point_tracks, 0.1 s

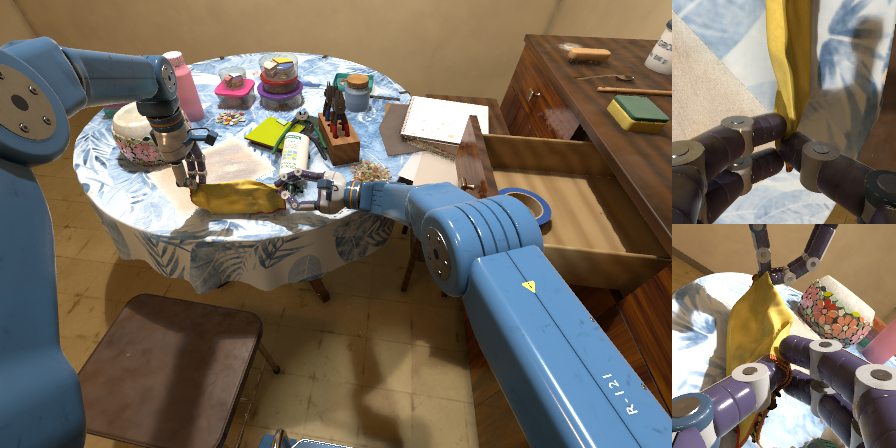R -118 -81 711, -96 -12 24, 14 -99 6, 0, tips 0 -6 147, 12 5 148, -12 6 148. L -315 -93 712, 0 64 76, -2 76 -64, 0, tips 0 6 143, 12 -7 146, -12 -7 145. Head 9 47. Camera 1320, 0 -67 -74
0: (333.8, 192.4, 0.682)
1: (281.5, 191.4, 0.711)
2: (282.9, 182.6, 0.712)
3: (0.000, -0.006, 0.147)
4: (0.012, 0.005, 0.148)
5: (-0.012, 0.006, 0.148)
10: (173.4, 135.8, 0.621)
11: (193.0, 184.7, 0.706)
12: (195.7, 178.6, 0.719)
13: (0.000, 0.006, 0.143)
14: (0.012, -0.007, 0.146)
15: (-0.012, -0.007, 0.145)
head: (0.150, 0.819)

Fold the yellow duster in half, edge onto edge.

0: (334.3, 197.5, 0.681)
1: (281.6, 199.6, 0.708)
2: (282.1, 190.6, 0.708)
3: (0.000, 0.013, 0.136)
4: (0.012, -0.009, 0.140)
5: (-0.012, -0.009, 0.140)
10: (172.1, 147.8, 0.614)
11: (192.3, 194.8, 0.702)
12: (194.9, 188.3, 0.714)
13: (0.000, -0.003, 0.139)
14: (0.012, 0.003, 0.142)
15: (-0.012, 0.000, 0.142)
head: (0.148, 0.820)
